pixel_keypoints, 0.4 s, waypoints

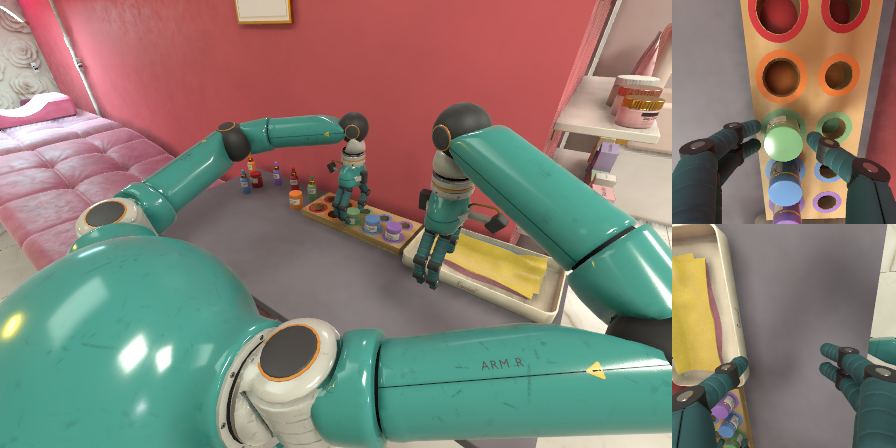R 181 66 544, 8 79 61, -61 52 -60, 79, tips 0 -49 146, 12 47 146, -12 47 147. L 47 -32 862, 2 83 55, 68 -42 60, 50, tips 0 34 146, 12 -33 147, -12 -33 147. Base. Camera 503, -2 -83 -55

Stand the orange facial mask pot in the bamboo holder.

R611470500t500500500i500500500m500500500 L515402478523457483505473476t500500500i500501500m500500500 B500500500
